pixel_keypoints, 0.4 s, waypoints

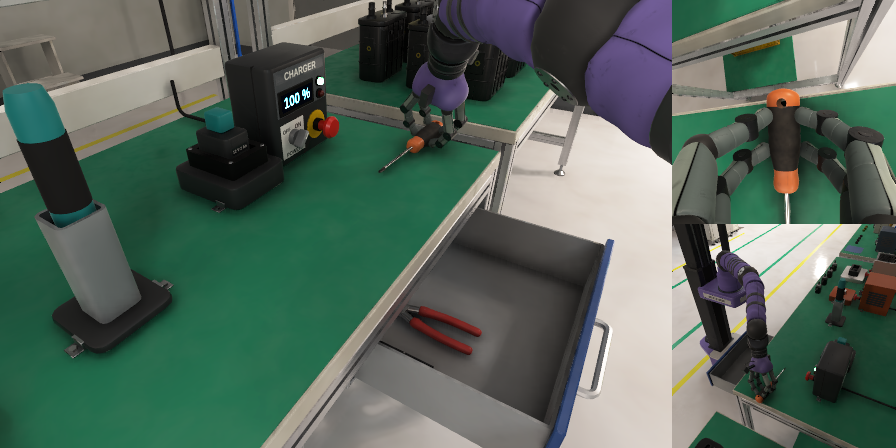R 177 -178 825, 2 47 88, 75 58 -32, 19, tips 18 -17 146, 18 17 146, -18 21 146, -18 -20 146. Camera 1166, -3 -81 -58

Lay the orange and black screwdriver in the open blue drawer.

R608271483590341482599351488t500514494i500477491m500476490r500525490
